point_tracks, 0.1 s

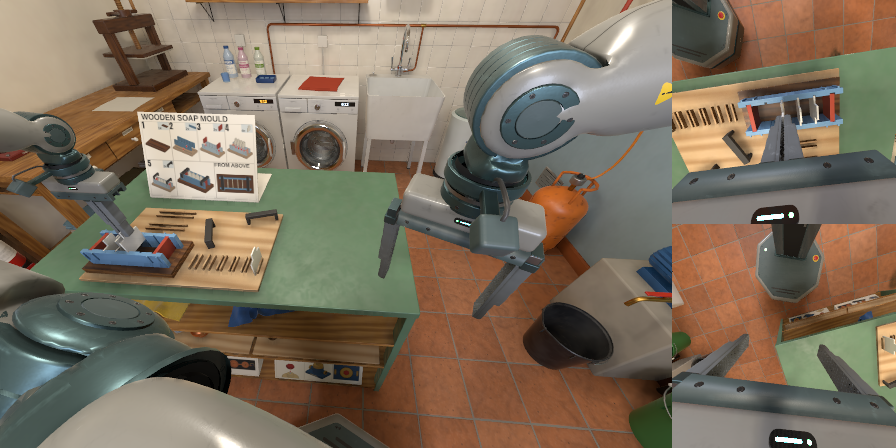R 138 92 363, 0 72 70, -88 -33 34, 128. L -546 17 635, 0 71 70, -100 -5 5, 3. Camera 1438, 0 -71 -70
0: (456.3, 228.7, 0.279)
1: (482.4, 307.8, 0.338)
2: (381.0, 265.8, 0.388)
10: (91.5, 192.4, 0.551)
11: (119.6, 229.3, 0.635)
12: (128.0, 229.7, 0.634)

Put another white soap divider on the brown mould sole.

0: (456.2, 228.6, 0.279)
1: (482.4, 307.7, 0.338)
2: (381.0, 265.7, 0.388)
10: (93.8, 194.9, 0.556)
11: (121.8, 231.1, 0.641)
12: (129.1, 231.5, 0.640)
